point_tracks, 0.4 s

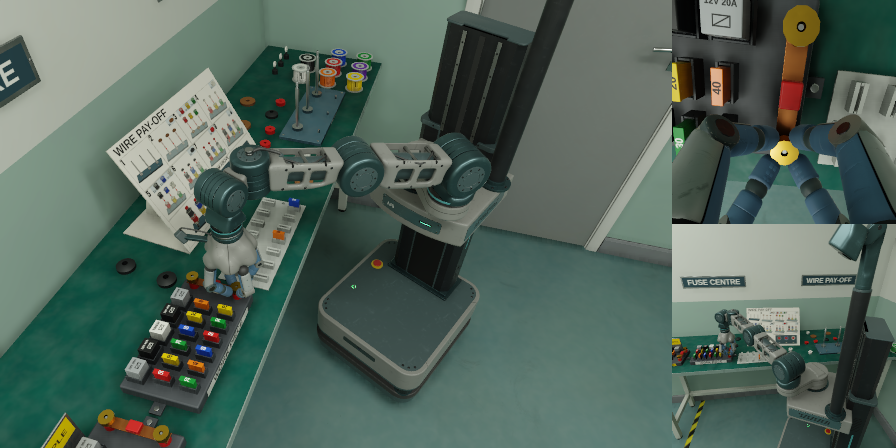R -213 131 1001, -5 71 70, 79 -40 46, 20, tips 0 -20 156, 20 0 157, 0 19 157, -19 0 155. Base. Camera 869, 5 -71 -70
0: (229.2, 246.4, 0.917)
1: (227.0, 288.7, 0.992)
2: (243.6, 280.2, 1.010)
3: (0.000, -0.020, 0.156)
4: (0.020, 0.000, 0.157)
5: (0.000, 0.019, 0.157)
6: (-0.019, 0.000, 0.155)
base: (0.000, 0.000, 0.000)

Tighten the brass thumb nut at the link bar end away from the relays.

0: (229.1, 246.0, 0.917)
1: (230.0, 282.8, 1.003)
2: (240.6, 285.5, 0.999)
3: (0.000, -0.006, 0.149)
4: (-0.003, 0.000, 0.145)
5: (0.000, -0.004, 0.144)
6: (0.000, 0.000, 0.145)
